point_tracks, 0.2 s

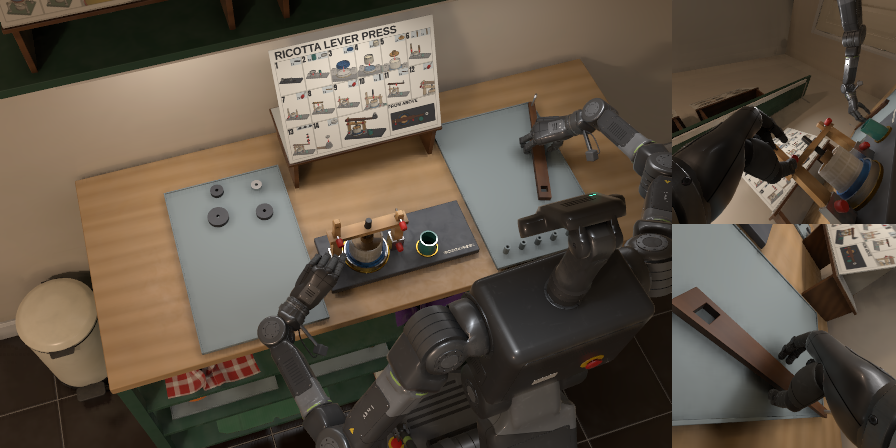R 566 -211 2092, -1 28 96, -100 -2 0, 49, tips 15 15 125, 24 79 126, 6 79 125, -10 40 66, -22 39 59. L 4 89 1744, 38 -55 75, -48 57 66, 16, tips 15 -25 124, 15 -69 126, 7 -44 74, -10 -40 66, -22 -39 59. Base. Camera 1708, 1 -51 -86
0: (550.1, 130.4, 1.977)
1: (550.3, 147.8, 2.092)
2: (525.5, 147.2, 2.092)
3: (0.015, 0.015, 0.125)
4: (0.024, 0.079, 0.126)
5: (0.006, 0.079, 0.125)
6: (-0.010, 0.040, 0.066)
7: (-0.022, 0.039, 0.059)
10: (316.1, 293.0, 1.654)
11: (332.8, 265.4, 1.756)
12: (340.3, 257.1, 1.732)
13: (0.015, -0.025, 0.124)
14: (0.015, -0.069, 0.126)
15: (0.007, -0.044, 0.074)
16: (-0.010, -0.040, 0.066)
17: (-0.022, -0.039, 0.059)
base: (0.000, 0.000, 0.000)

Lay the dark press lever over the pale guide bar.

0: (549.8, 131.2, 1.981)
1: (550.0, 148.4, 2.096)
2: (525.3, 147.9, 2.096)
3: (0.015, 0.014, 0.124)
4: (0.024, 0.079, 0.125)
7: (-0.021, 0.039, 0.059)
10: (316.1, 293.0, 1.654)
11: (332.9, 265.3, 1.756)
12: (340.3, 257.1, 1.732)
14: (0.015, -0.069, 0.125)
15: (0.006, -0.043, 0.074)
16: (-0.010, -0.041, 0.065)
17: (-0.021, -0.039, 0.059)
